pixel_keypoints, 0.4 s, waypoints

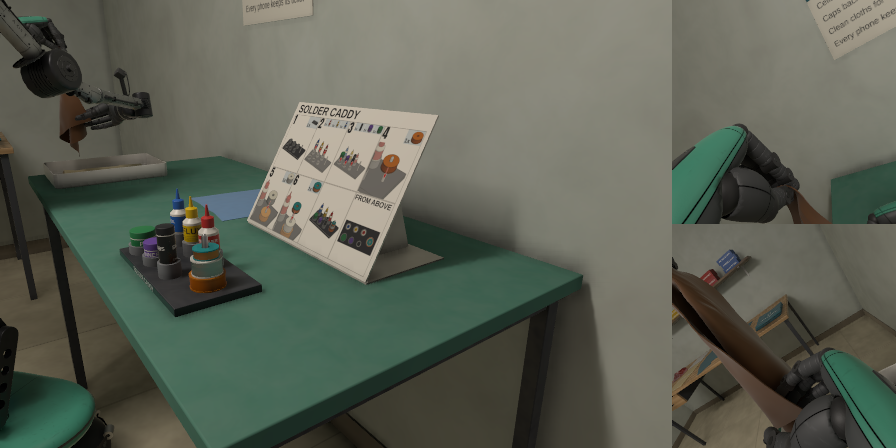R -786 -332 1481, -93 34 -16, -27 -31 91, 30, tips 15 24 124, 21 69 125, 4 69 126, -13 70 122, -28 73 109. L -832 -527 1450, 49 67 56, -48 74 -47, 0, tips 11 -44 124, 21 -49 125, 4 -51 127, -12 -47 122, -28 -49 109. Base. Camera 334, 0 -95 -30

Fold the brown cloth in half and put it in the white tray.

R285322500245340497248338503t500500500i500500500m500500500r500500500l501500500 L193186500223243499230236501t508467482i498520490m501514492l500500500 B500500500
